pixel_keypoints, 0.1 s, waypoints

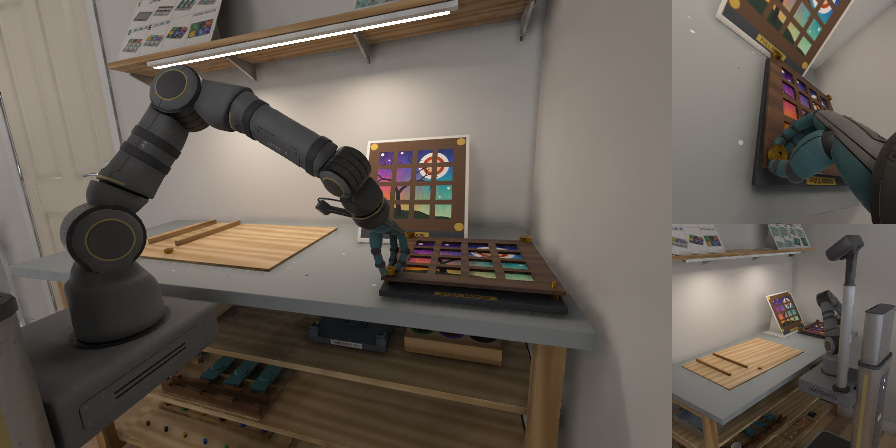R 99 82 632, 5 97 22, 77 -18 61, 17, tips 10 24 104, 19 54 105, 3 55 104. Base. Camera 273, -6 -97 -22

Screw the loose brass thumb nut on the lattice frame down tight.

R550470500547566506556561491t505521492i498488496m500494498 B500501500
